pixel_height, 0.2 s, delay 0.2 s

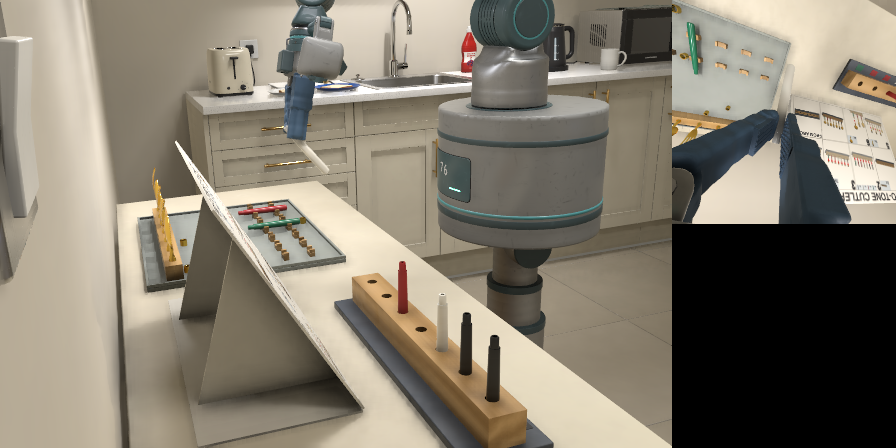R -78 197 1164, -17 96 -24, 33 -18 -93, 9. Base. Camera 444, -1 30 95, 100 4 0

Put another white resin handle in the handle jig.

R317140248495494520491 B500500500
